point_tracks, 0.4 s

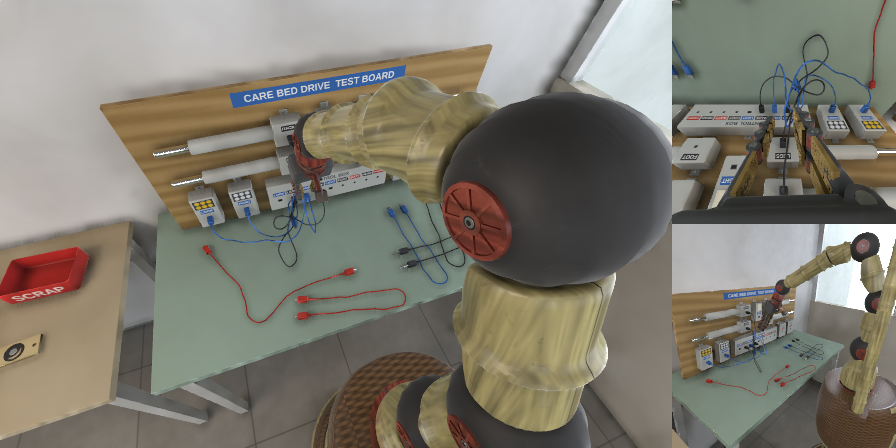R -82 -96 801, -17 22 96, -93 29 -23, 30. Base. Head -19 52. Camera 1644, 0 -62 -79
0: (308.3, 169.7, 0.685)
1: (313.5, 184.9, 0.806)
2: (295.9, 189.8, 0.795)
base: (0.000, 0.000, 0.000)
head: (-0.331, 0.907)

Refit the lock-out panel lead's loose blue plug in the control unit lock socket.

0: (304.7, 177.0, 0.723)
1: (311.6, 190.7, 0.844)
2: (294.5, 194.9, 0.834)
head: (-0.332, 0.907)
